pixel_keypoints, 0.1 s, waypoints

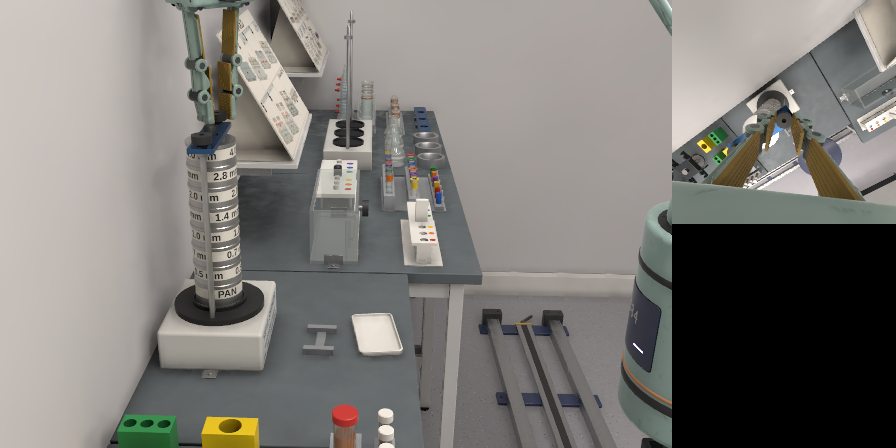R -195 -193 1285, 0 93 38, 71 -26 65, 31. Camera 703, 0 -93 -37

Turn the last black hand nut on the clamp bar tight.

R376211500368323509393322491
